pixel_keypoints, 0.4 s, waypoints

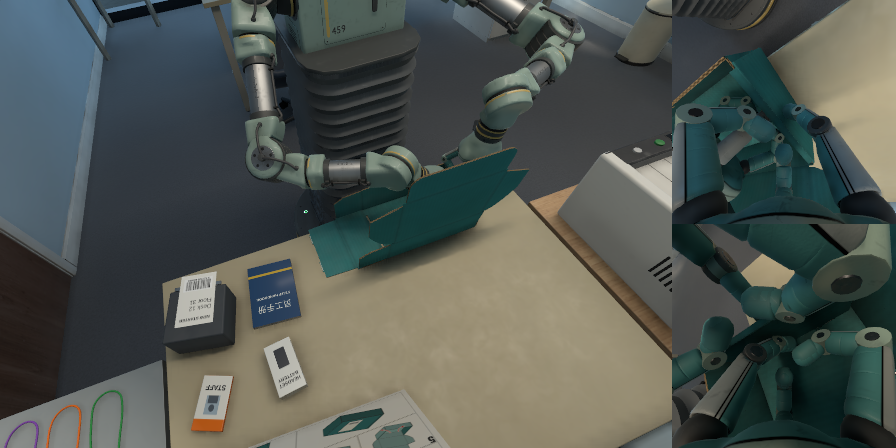R 301 -72 853, 74 19 64, -39 90 18, 14, tips 0 8 142, 16 9 108, -16 10 109. L 315 -97 828, -7 62 78, 95 -21 24, 14, tips 0 6 150, 16 -10 108, -17 -10 108. Base. Camera 704, -7 -58 -81

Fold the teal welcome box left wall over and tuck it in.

R591436501621444500614466501t500481510i500500500m500500500 L642386507629441508615445505t500483490i500500500m500500501 B500500500
